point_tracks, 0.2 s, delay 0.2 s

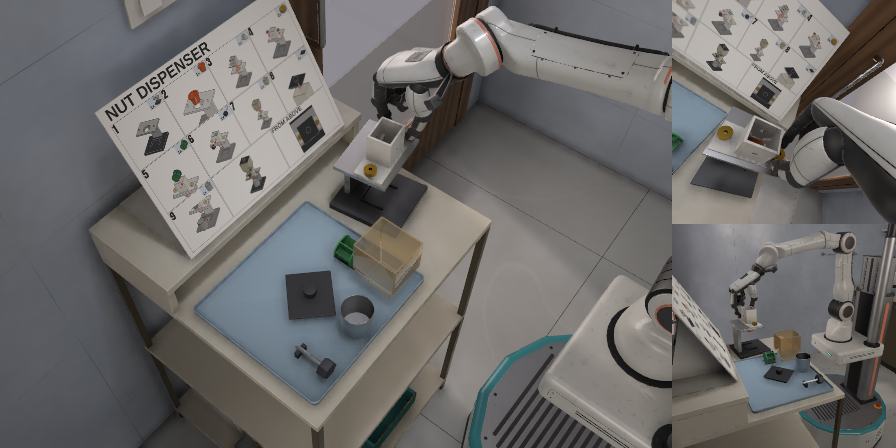R 118 -182 1344, 1 59 81, -76 -52 39, 12, tips 21 42 176, 23 88 178, 9 63 99, -14 59 88, -31 58 79. Camera 1138, 0 -59 -81
0: (402.6, 77.1, 1.247)
1: (405.1, 129.7, 1.338)
2: (391.4, 121.6, 1.350)
3: (0.021, 0.042, 0.176)
4: (0.023, 0.088, 0.178)
5: (0.009, 0.063, 0.099)
6: (-0.014, 0.059, 0.088)
7: (-0.031, 0.058, 0.079)

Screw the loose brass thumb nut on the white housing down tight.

0: (402.5, 77.1, 1.247)
1: (402.6, 128.1, 1.340)
2: (393.8, 123.0, 1.348)
3: (0.003, 0.051, 0.176)
4: (0.040, 0.081, 0.178)
7: (-0.030, 0.058, 0.079)
